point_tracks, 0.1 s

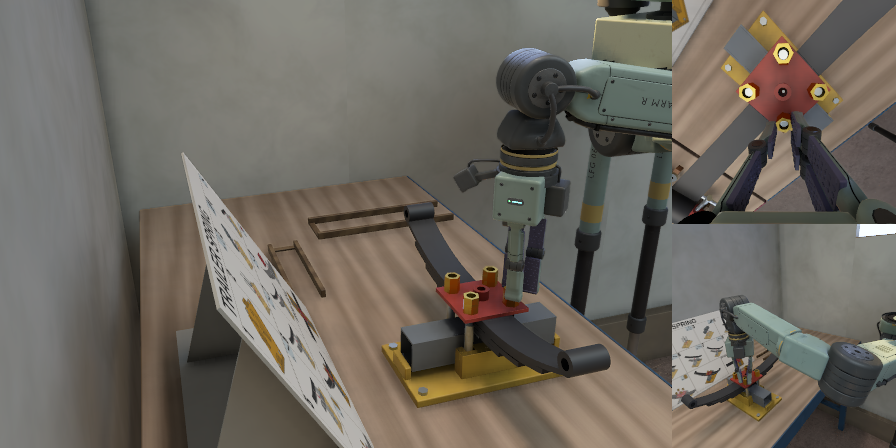R 226 72 796, 3 92 38, 50 -34 79, 18. Base. Camera 515, -3 -92 -39
0: (524.6, 189.8, 0.750)
1: (512.4, 287.4, 0.781)
2: (520.9, 274.8, 0.811)
base: (0.000, 0.000, 0.000)

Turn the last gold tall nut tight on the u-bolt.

0: (524.4, 189.7, 0.750)
1: (512.9, 285.7, 0.785)
2: (520.1, 276.2, 0.807)
